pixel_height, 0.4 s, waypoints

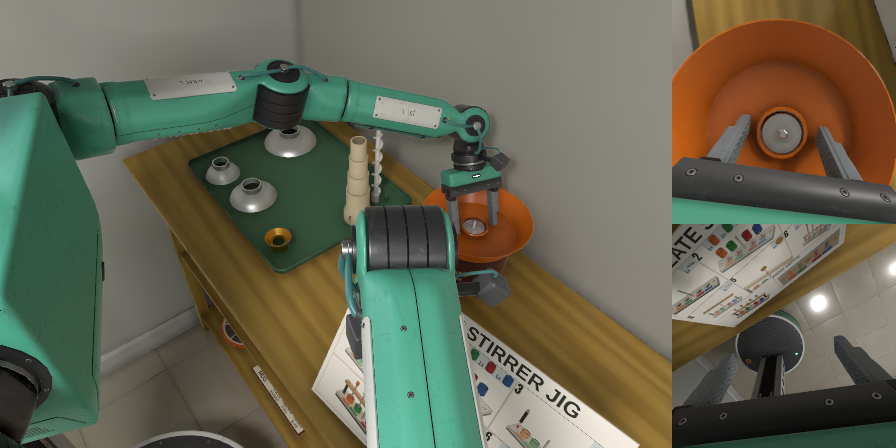R 48 525 288, 0 100 0, 29 0 -96, 110. L 273 763 762, 14 89 -44, -96 1 -28, 74. Camera 878, -1 71 71, 100 2 0

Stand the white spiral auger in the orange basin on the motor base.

R387373354 L454191163509506500493
